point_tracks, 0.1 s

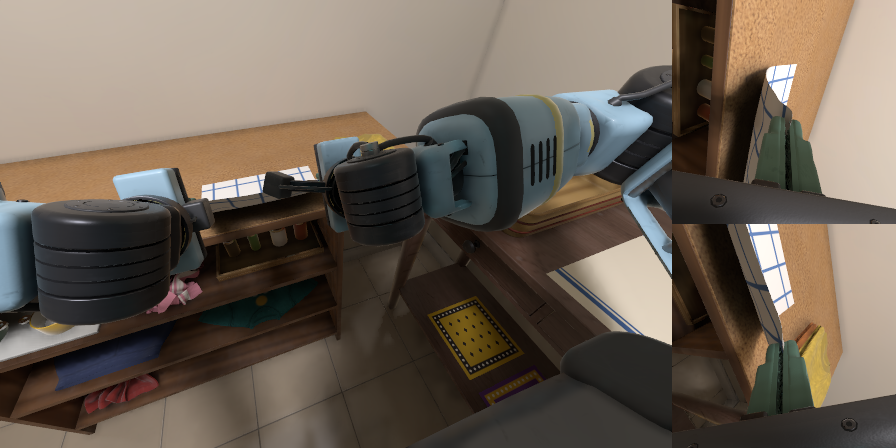R -20 -74 415, -28 -23 93, -16 -94 -29, 2. L -218 -24 369, -29 -22 93, -17 -95 -28, 2. Base. Head -19 45. Camera 1188, 0 -71 -70
0: (346.4, 185.6, 0.303)
1: (324.2, 185.2, 0.418)
2: (321.9, 172.3, 0.412)
10: (157.7, 225.4, 0.257)
11: (185.7, 199.6, 0.366)
12: (190.5, 213.7, 0.372)
base: (0.000, 0.000, 0.000)
head: (-0.329, 0.781)

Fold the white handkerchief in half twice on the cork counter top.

0: (350.0, 147.5, 0.263)
1: (325.5, 164.2, 0.379)
2: (322.9, 150.6, 0.375)
10: (128.0, 185.6, 0.218)
11: (172.0, 177.3, 0.330)
12: (176.8, 192.3, 0.334)
head: (-0.326, 0.781)
